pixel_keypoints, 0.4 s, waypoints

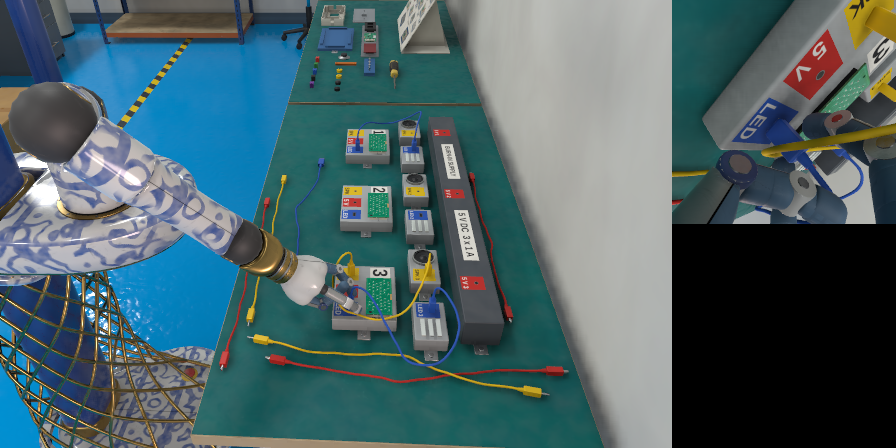R 22 148 1014, 71 47 52, 67 -67 -31, 34, tips 0 28 102, 20 12 147, -20 11 146. Base. Camera 780, -2 -80 -61

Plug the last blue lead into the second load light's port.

R447556479488612479506589480t500500500i500500500m500500499 B500500500
